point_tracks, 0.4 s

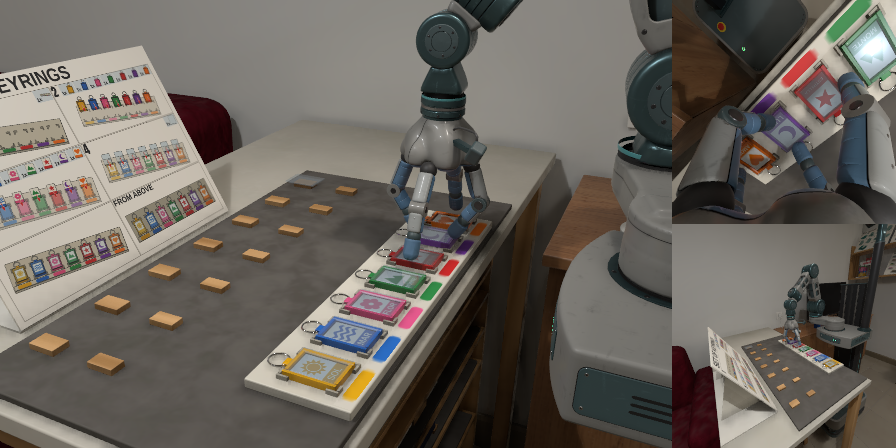R 143 0 982, 0 92 39, -89 -18 41, 38, tips 0 -28 156, 98 0 156, 0 29 156, -98 0 156. Camera 1276, 0 -92 -39
0: (439.7, 142.4, 0.935)
1: (453.9, 226.6, 0.970)
2: (415.6, 219.4, 0.994)
3: (0.000, -0.028, 0.156)
4: (0.098, 0.000, 0.156)
5: (0.000, 0.029, 0.156)
6: (-0.098, 0.000, 0.156)

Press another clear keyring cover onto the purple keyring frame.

0: (439.6, 143.8, 0.936)
1: (448.6, 226.8, 0.974)
2: (420.4, 221.5, 0.992)
3: (0.000, -0.025, 0.155)
5: (0.000, 0.024, 0.154)
6: (-0.099, 0.000, 0.155)
